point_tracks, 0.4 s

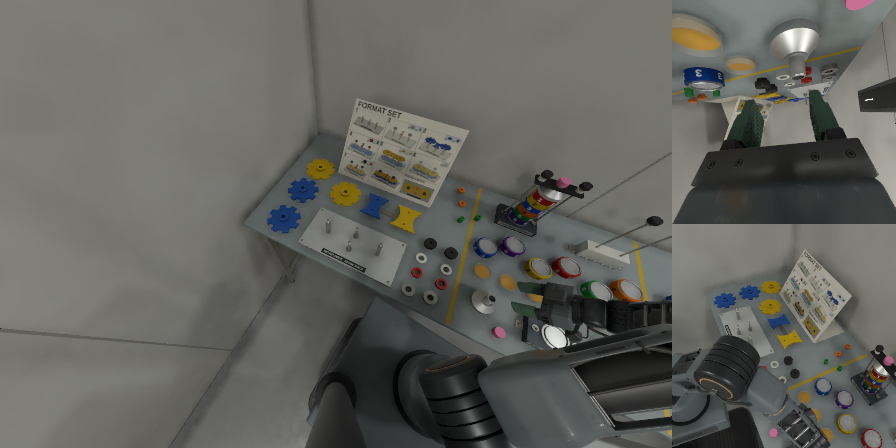R 517 205 626, -57 0 82, -59 70 -41, 58. Base. Camera 1600, 0 -52 -86
0: (583.7, 309.8, 0.528)
1: (523.4, 285.0, 0.642)
2: (516.5, 308.2, 0.610)
base: (0.000, 0.000, 0.000)

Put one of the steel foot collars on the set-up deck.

0: (584.1, 310.2, 0.526)
1: (523.6, 285.2, 0.641)
2: (516.7, 308.4, 0.609)
base: (-0.033, -0.002, 0.147)
